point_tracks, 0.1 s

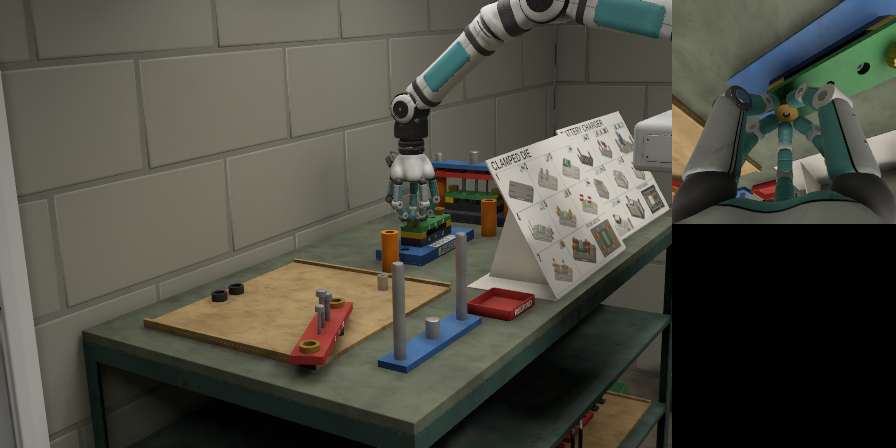R 177 -16 1958, 4 97 23, 88 8 -47, 22, tips 0 -22 145, 22 -12 145, 10 18 144, -7 12 142, -13 -5 141. Base. Camera 544, -4 -97 -23
0: (410.7, 164.7, 1.930)
1: (403.5, 215.4, 1.968)
2: (420.2, 216.7, 1.948)
3: (0.000, -0.022, 0.145)
4: (0.022, -0.012, 0.145)
5: (0.010, 0.018, 0.144)
6: (-0.007, 0.012, 0.142)
7: (-0.013, -0.005, 0.141)
base: (0.000, 0.000, 0.000)

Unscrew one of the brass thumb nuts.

0: (410.5, 165.5, 1.932)
1: (401.6, 216.1, 1.971)
2: (421.0, 217.6, 1.949)
3: (0.000, -0.020, 0.146)
4: (0.025, -0.008, 0.146)
5: (0.015, 0.020, 0.146)
6: (-0.013, 0.018, 0.146)
7: (-0.022, -0.007, 0.146)
